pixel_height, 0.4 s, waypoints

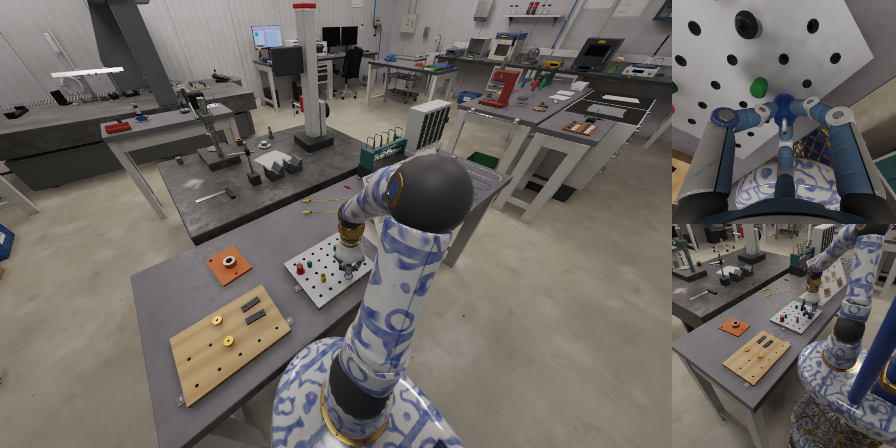R 43 634 449, 0 100 0, 80 0 -60, 17, tips 0 -16 144, 16 6 145, -12 10 145. Base. Camera 686, 0 68 73, 100 0 0

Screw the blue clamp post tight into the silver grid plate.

R348269053500509500507t501527482i461486469m531473468 B500500501
